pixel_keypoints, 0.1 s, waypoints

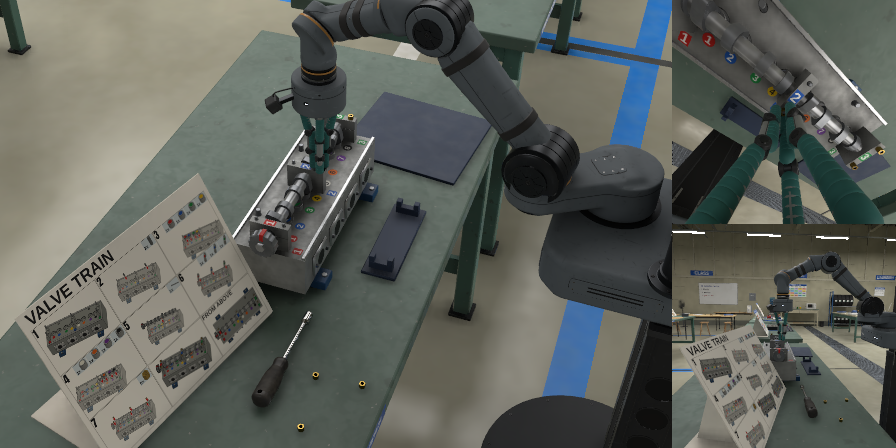R -32 -117 1876, -1 75 66, -89 -30 34, 8. Base. Camera 1320, 1 -75 -66

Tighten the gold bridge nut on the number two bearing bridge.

R483332500487412500480405500 B500500500
